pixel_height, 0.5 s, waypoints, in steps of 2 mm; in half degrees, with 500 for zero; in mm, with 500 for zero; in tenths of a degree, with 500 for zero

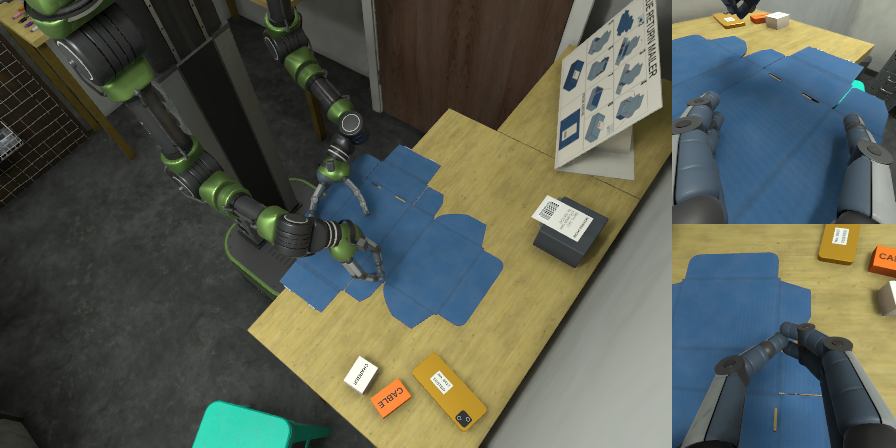R -44 1003 449, 56 75 -36, -54 0 -84, 0, tips 0 -4 145, 12 4 146, -12 4 146. L -142 1055 646, 6 40 -92, -100 7 -3, 126, tips 0 75 145, 12 -74 147, -12 -74 147. Base. Camera 1913, -12 86 50, 99 14 0

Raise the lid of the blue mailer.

R377271456500500500500t500501499i500498499m500498499 L332211426494501499500m500499500 B500500500
